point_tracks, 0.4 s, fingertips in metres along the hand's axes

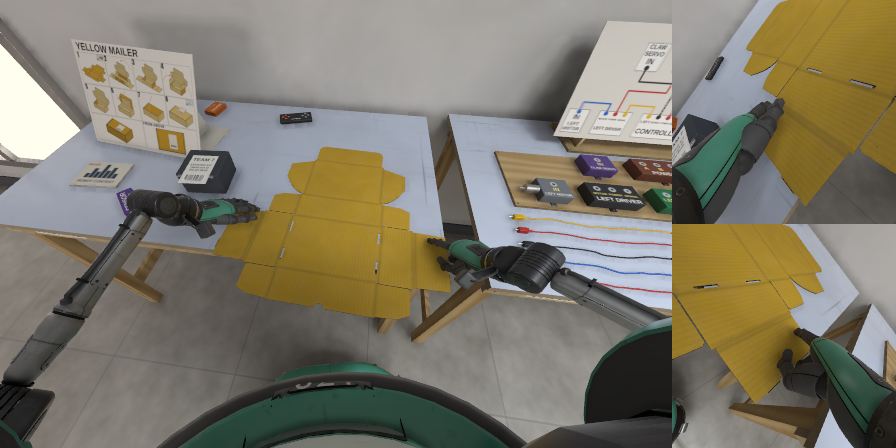R 278 121 603, 2 65 76, -24 -74 63, 0, tips 33 78 95, 26 140 101, 5 40 64, -10 37 59, -22 37 54. L -280 30 657, -7 65 76, -51 63 -58, 28, tips 56 -103 74, 27 -143 97, 5 -150 106, -17 -145 97, -40 -123 85. Base. Head -5 50. Camera 1337, 1 -58 -81
0: (468.6, 243.9, 0.512)
1: (451.6, 276.3, 0.597)
2: (447.2, 269.2, 0.609)
3 thumb: (0.033, 0.078, 0.095)
4 index: (0.026, 0.140, 0.101)
5 middle: (0.005, 0.040, 0.064)
6 ring: (-0.010, 0.037, 0.059)
7 little: (-0.022, 0.037, 0.054)
10: (215.9, 202.0, 0.566)
11: (222.2, 240.4, 0.643)
12: (236.1, 228.4, 0.671)
13 thumb: (0.056, -0.103, 0.074)
14 index: (0.027, -0.143, 0.097)
15 middle: (0.005, -0.150, 0.106)
16 ring: (-0.017, -0.145, 0.097)
17 little: (-0.040, -0.123, 0.085)
base: (0.000, 0.000, 0.000)
head: (-0.086, 0.870)

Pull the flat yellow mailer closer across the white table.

0: (472.2, 235.2, 0.499)
1: (455.3, 270.6, 0.581)
2: (450.5, 263.4, 0.595)
3 thumb: (0.034, 0.079, 0.095)
4 index: (0.027, 0.143, 0.097)
7 little: (-0.021, 0.037, 0.054)
10: (213.4, 192.7, 0.551)
11: (219.6, 233.6, 0.627)
12: (234.3, 221.4, 0.656)
13 thumb: (0.056, -0.104, 0.074)
15 middle: (0.005, -0.152, 0.103)
16 ring: (-0.017, -0.144, 0.098)
17 little: (-0.040, -0.123, 0.086)
